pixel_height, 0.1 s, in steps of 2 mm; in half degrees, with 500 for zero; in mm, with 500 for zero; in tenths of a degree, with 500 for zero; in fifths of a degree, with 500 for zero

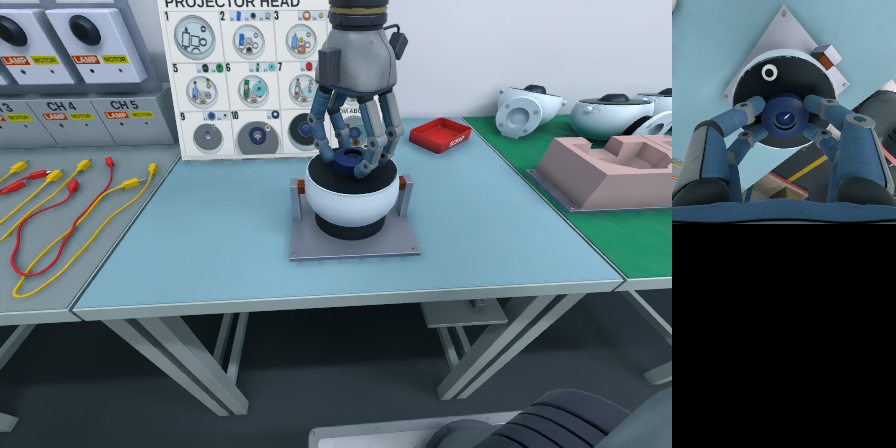R 23 190 347, 0 100 0, 73 0 -68, 42, tips 19 -28 146, 18 30 146, -18 29 146, -18 -28 146. Base. Head -4 43. Camera 1071, 0 68 73, 100 0 0

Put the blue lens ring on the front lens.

R351154441500460500508t499495500i500504500m500504500r500496500 B500500500 E499500
